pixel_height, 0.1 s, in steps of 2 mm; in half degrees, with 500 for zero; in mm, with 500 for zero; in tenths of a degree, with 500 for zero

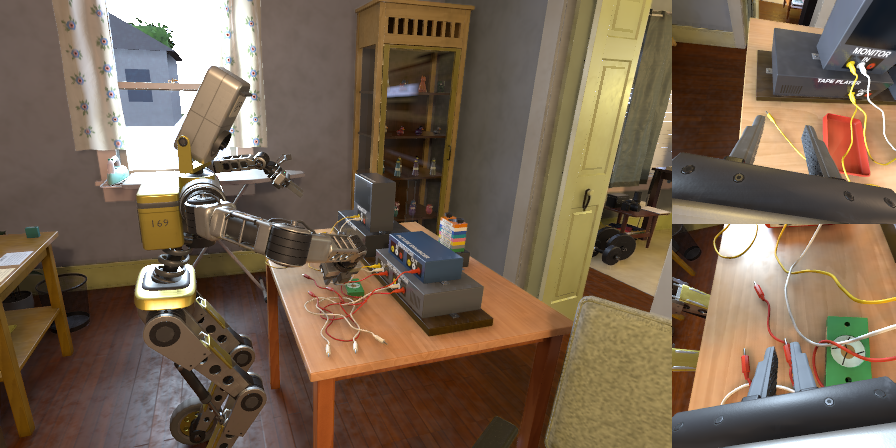R -4 563 1153, -29 75 59, 90 0 43, 17. L -145 410 1677, 76 64 6, 8 0 -100, 47. Base. Camera 1409, 1 31 95, 100 -2 0

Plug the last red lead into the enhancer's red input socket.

R330284414494494497500 B500500500
